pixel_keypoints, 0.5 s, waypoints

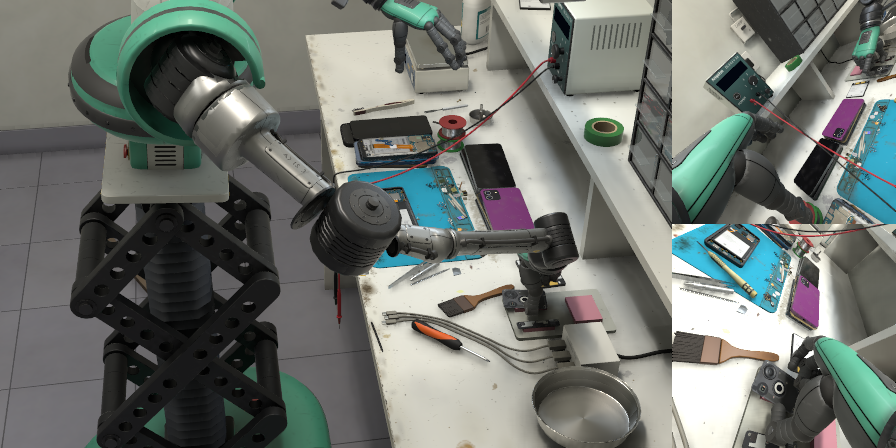R 306 119 1741, 2 81 59, 5 -59 81, 30, tips 16 16 107, 16 78 107, 6 44 74, -10 40 66, -22 39 60. L 167 -291 1981, 28 86 43, -83 -1 55, 96, tips 15 12 123, 21 -106 124, 4 -106 125, -13 -107 122, -28 -104 102. Base. Camera 1888, -1 -81 -58

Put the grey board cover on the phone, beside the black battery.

R694528504689634502687601505t500500500i500500500r500500499l500500500 L573169500i500500500m500500500 B500500500
